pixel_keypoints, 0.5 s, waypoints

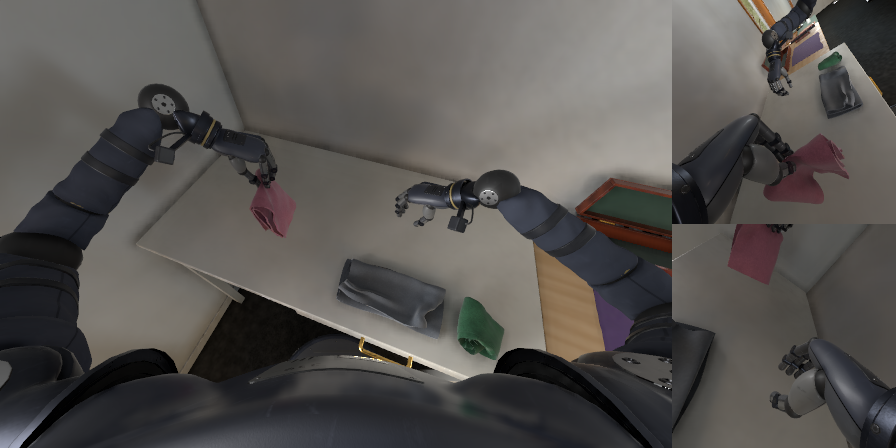R 201 -18 615, -7 51 86, -76 -58 28, 35, tips 15 22 124, 21 72 125, 4 71 125, -13 72 121, -28 74 109. L -172 -101 541, 15 54 83, -99 11 10, 4, tips 15 -32 125, 20 -51 126, 3 -51 127, -13 -47 121, -28 -49 109. Base. Head 0 57. Camera 1437, 0 -54 -84

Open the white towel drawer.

R590447499579496501564481498t500500500i500500500m500500500 L404374500425437500431436501t502478493i499512495m501507496r500500500l500499500 B500500500
